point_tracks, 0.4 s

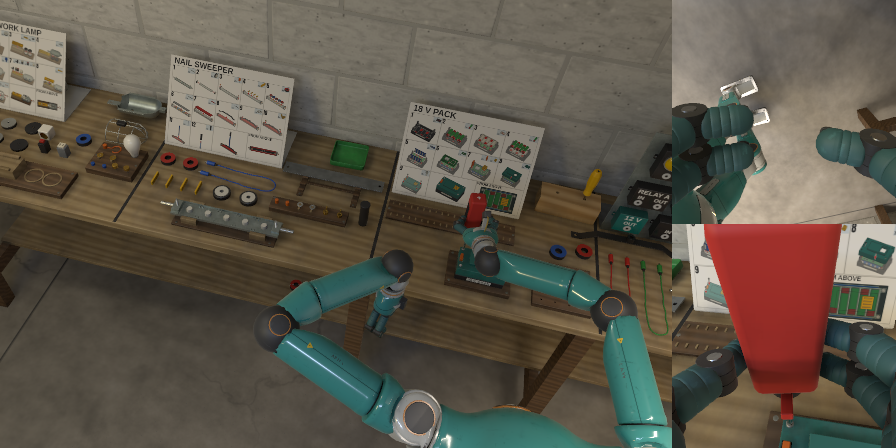R 381 -11 1714, 3 -43 90, 100 7 0, 35, tips 0 -26 145, 12 26 146, -12 26 146. L 119 242 1530, -6 64 76, 56 -61 56, 33, tips 0 26 129, 12 -24 131, -12 -24 131. Base. Camera 1485, 6 -65 -76
0: (480.2, 238.8, 1.606)
1: (462.6, 218.3, 1.715)
2: (482.4, 219.7, 1.714)
3: (0.000, -0.026, 0.145)
4: (0.012, 0.026, 0.146)
5: (-0.012, 0.026, 0.146)
10: (389.2, 294.0, 1.438)
11: (388.4, 313.4, 1.545)
12: (377.4, 328.5, 1.515)
13: (0.000, 0.026, 0.129)
14: (0.012, -0.024, 0.131)
15: (-0.012, -0.024, 0.131)
base: (0.000, 0.000, 0.000)

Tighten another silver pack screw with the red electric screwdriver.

0: (479.7, 239.8, 1.609)
1: (464.9, 219.6, 1.717)
2: (479.3, 220.5, 1.717)
3: (0.000, 0.011, 0.128)
4: (0.012, -0.006, 0.132)
5: (-0.012, -0.004, 0.134)
10: (389.3, 294.1, 1.439)
11: (388.6, 313.5, 1.545)
12: (377.4, 328.7, 1.515)
